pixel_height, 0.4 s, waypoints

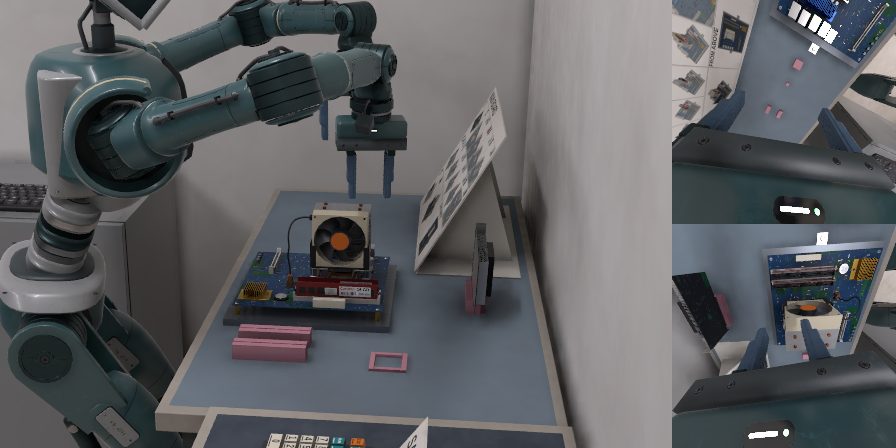R 56 501 1600, -1 100 2, -100 -1 -7, 46. L 38 472 1868, 1 100 0, -99 1 -13, 103. Base. Camera 708, 0 33 94, 100 0 0

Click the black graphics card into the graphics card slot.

R430202183505510501500 L331130221500500500500 B500500500
